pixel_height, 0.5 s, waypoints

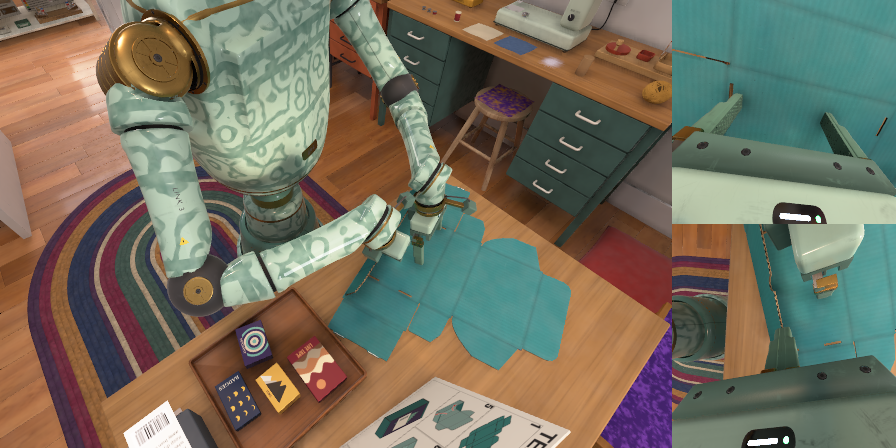R 105 665 445, 21 91 35, 86 0 -51, 0. L 227 730 507, 17 98 -10, -51 0 -86, 110. Base. Camera 746, 0 79 61, 100 0 0

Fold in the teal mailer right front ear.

R359248116494515507501 L427243008500500501501 B500500500
